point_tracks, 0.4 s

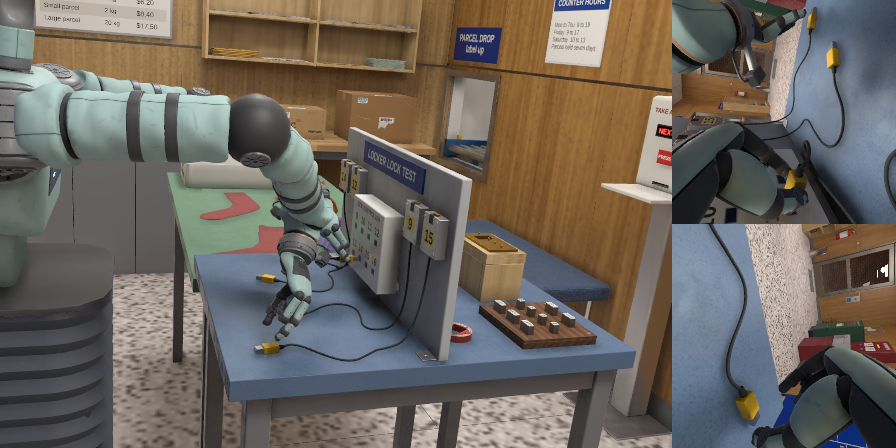R -97 161 1026, -55 84 0, 41 27 -87, 27, tips 13 12 104, 13 66 106, 5 36 62. L 17 62 1271, 49 83 25, -23 -16 96, 5, tips 13 -26 104, 13 -50 106, 5 -38 53. Base. Camera 1338, 8 -96 -27
0: (315.4, 261.7, 1.025)
1: (268.7, 319.5, 1.046)
2: (278.5, 331.8, 1.005)
3: (0.013, 0.012, 0.104)
4: (0.013, 0.066, 0.106)
5: (0.005, 0.036, 0.062)
10: (312.7, 203.2, 1.241)
11: (342.1, 253.6, 1.283)
12: (345.2, 256.3, 1.259)
13: (0.013, -0.026, 0.104)
14: (0.013, -0.050, 0.106)
15: (0.005, -0.038, 0.053)
base: (0.000, 0.000, 0.000)

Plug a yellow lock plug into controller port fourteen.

3: (0.013, 0.011, 0.104)
4: (0.013, 0.067, 0.106)
5: (0.006, 0.036, 0.063)
10: (316.6, 203.5, 1.244)
11: (346.1, 254.1, 1.284)
12: (348.8, 256.1, 1.265)
13: (0.014, -0.035, 0.102)
14: (0.015, -0.041, 0.103)
